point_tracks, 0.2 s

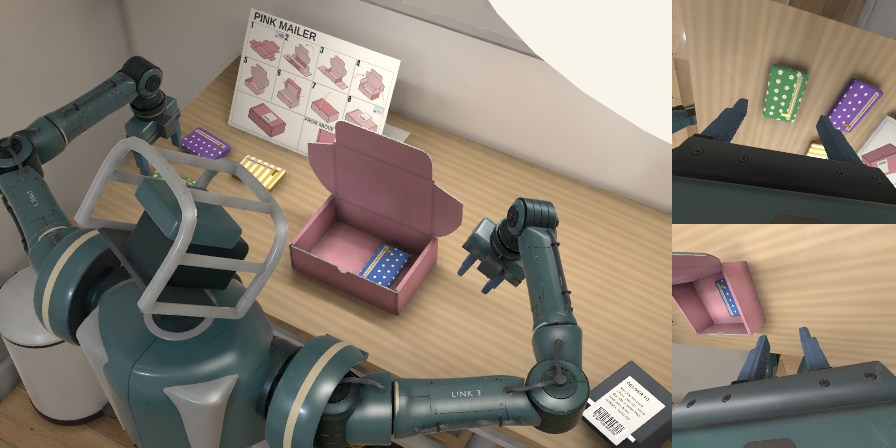R 240 91 1838, -31 48 82, 80 60 -5, 40. L -350 -136 2159, 5 67 74, 52 -65 55, 92. Base. Camera 2340, -5 -67 -74
0: (506.2, 244.2, 1.739)
1: (461.2, 266.0, 1.839)
2: (489.6, 287.2, 1.836)
10: (149.8, 110.4, 2.071)
11: (177.4, 138.4, 2.190)
12: (143.2, 172.5, 2.129)
base: (0.000, 0.000, 0.000)

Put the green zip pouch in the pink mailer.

0: (506.2, 244.4, 1.739)
1: (461.3, 266.2, 1.839)
2: (489.7, 287.4, 1.836)
10: (152.5, 122.5, 2.092)
11: (178.8, 150.4, 2.210)
12: (146.9, 182.7, 2.151)
